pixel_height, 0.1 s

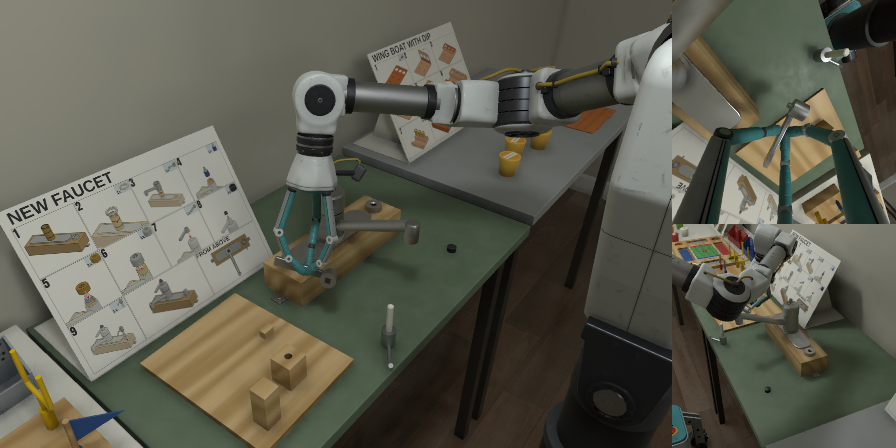R -51 599 750, -8 96 -27, -20 -28 -94, 2, tips 0 -11 198, 4 4 197, -3 4 197. Base. Camera 718, 0 56 83, 100 0 0

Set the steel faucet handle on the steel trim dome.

R307258135495480516528t500525489i477480486m522479486 B500500500
